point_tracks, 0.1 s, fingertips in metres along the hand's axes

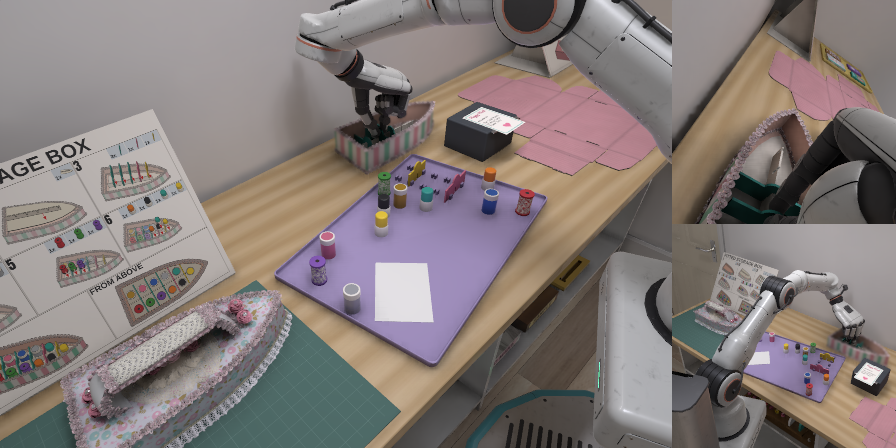R 103 -225 1069, 12 72 68, 83 -45 32, 0, tips 21 53 177, 23 76 179, 9 64 89, -14 61 79, -31 59 72. Base. Camera 570, -5 -77 -64
0: (376.1, 78.3, 0.987)
1: (375.7, 128.1, 1.066)
2: (382.6, 124.8, 1.072)
3 thumb: (0.021, 0.053, 0.177)
4 index: (0.023, 0.076, 0.179)
5 middle: (0.009, 0.064, 0.089)
6 ring: (-0.014, 0.061, 0.079)
7 little: (-0.031, 0.059, 0.072)
base: (0.000, 0.000, 0.000)

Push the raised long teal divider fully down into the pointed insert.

3 thumb: (0.021, 0.049, 0.177)
4 index: (0.022, 0.083, 0.179)
5 middle: (0.009, 0.064, 0.091)
6 ring: (-0.014, 0.061, 0.080)
7 little: (-0.030, 0.059, 0.073)
